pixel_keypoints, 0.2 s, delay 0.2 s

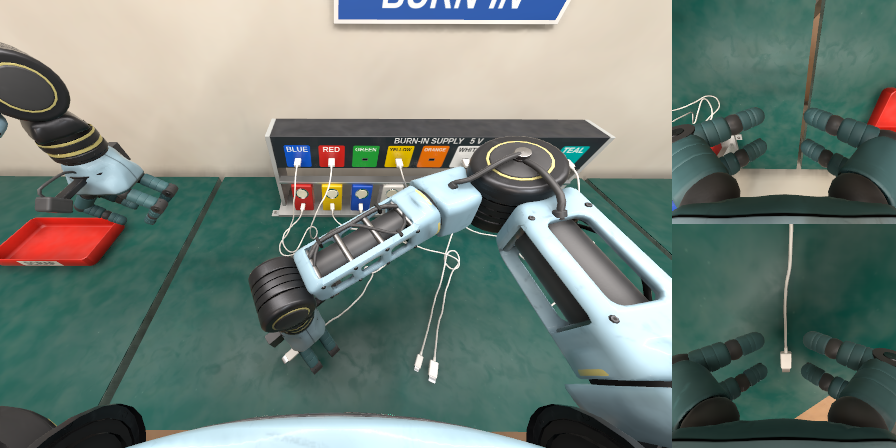R -57 218 446, 4 61 79, 64 59 -49, 33, tips 19 -25 109, 19 25 110, -19 25 109, -19 -25 109. L -345 -11 409, 0 64 77, -100 0 -1, 34, tips 19 25 110, 19 -25 109, -19 -25 109, -19 25 110. Base. Head 0 50. Camera 519, 0 -64 -77

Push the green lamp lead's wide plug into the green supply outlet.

R459649561467658543478681560t500508500i500493500m500492500r500508500 L258406500295490500328489500t500500500i500500500m500500500r500500500 E500500
